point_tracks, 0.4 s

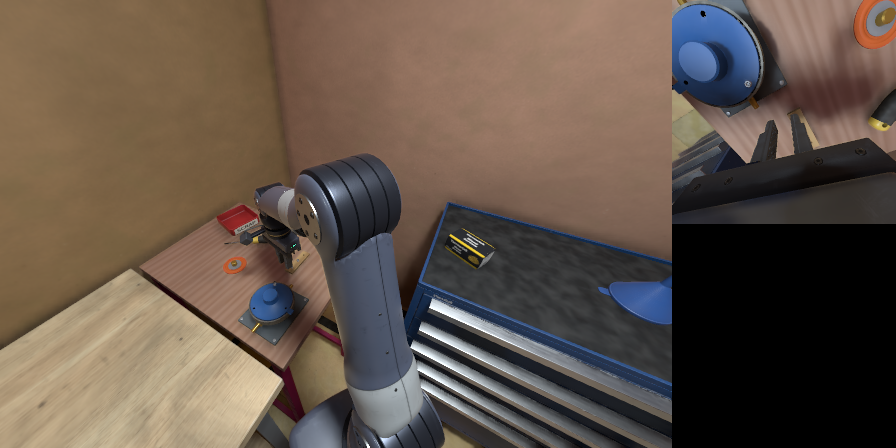R -151 112 700, 0 76 65, -74 -44 51, 22. Base. Camera 612, 0 -77 -64
0: (278.2, 230.9, 0.622)
1: (288.9, 264.3, 0.689)
2: (280.1, 257.0, 0.710)
base: (0.000, 0.000, 0.000)

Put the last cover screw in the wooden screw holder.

0: (266.2, 239.6, 0.571)
1: (281.7, 271.1, 0.648)
2: (266.8, 270.3, 0.650)
